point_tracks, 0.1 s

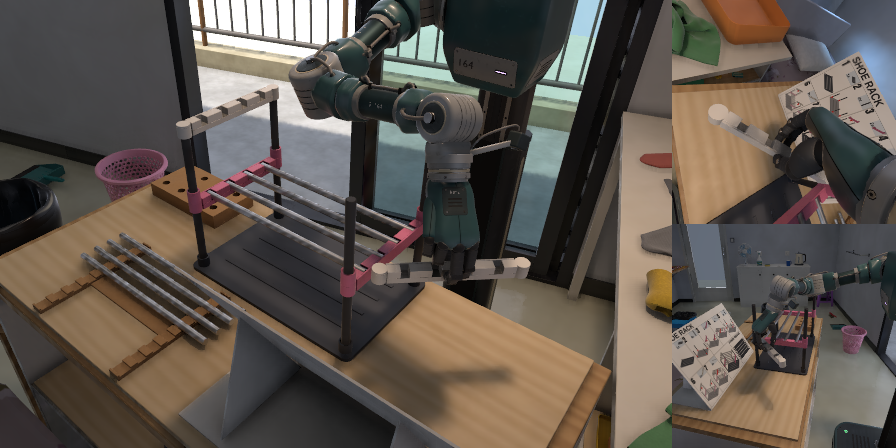R 176 64 864, -2 72 70, 5 70 -72, 15, tips 15 32 124, 24 61 125, 7 62 125, -10 42 56, -22 42 51. Base. Camera 1536, 2 -82 -58
0: (465.2, 206.7, 0.781)
1: (448.8, 256.6, 0.877)
2: (453.3, 273.7, 0.852)
3: (0.015, 0.032, 0.124)
4: (0.024, 0.061, 0.125)
5: (0.007, 0.062, 0.125)
6: (-0.010, 0.042, 0.056)
7: (-0.022, 0.042, 0.051)
base: (0.000, 0.000, 0.000)

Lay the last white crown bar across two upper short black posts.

0: (461.8, 183.6, 0.750)
1: (451.5, 241.8, 0.840)
2: (450.4, 251.5, 0.826)
3: (0.017, 0.052, 0.117)
4: (0.022, 0.049, 0.121)
5: (0.006, 0.050, 0.120)
6: (-0.011, 0.042, 0.056)
7: (-0.021, 0.041, 0.052)
